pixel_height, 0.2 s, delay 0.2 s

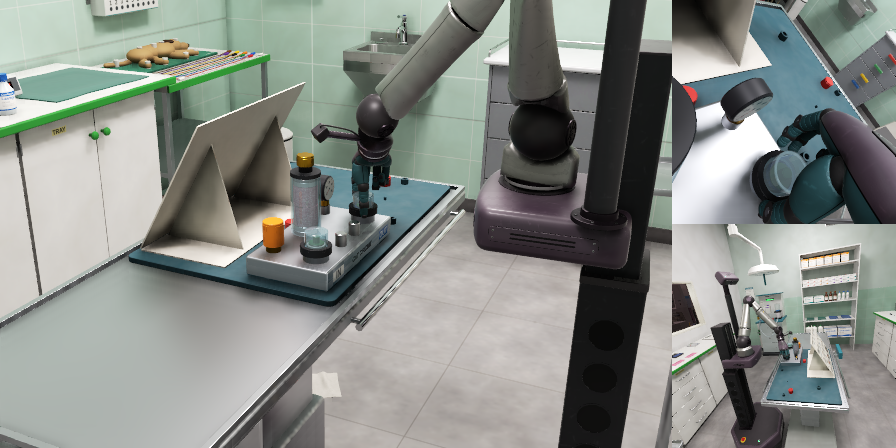R 55 549 1473, 0 100 0, -4 0 100, 61, tips 15 8 125, 24 84 125, 6 84 125, -10 40 66, -22 40 59. Base. Camera 635, 0 37 93, 100 0 0

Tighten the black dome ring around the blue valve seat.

R362203085500388500499t500500500i500500500m500499500r500500500l501499501 B500500500
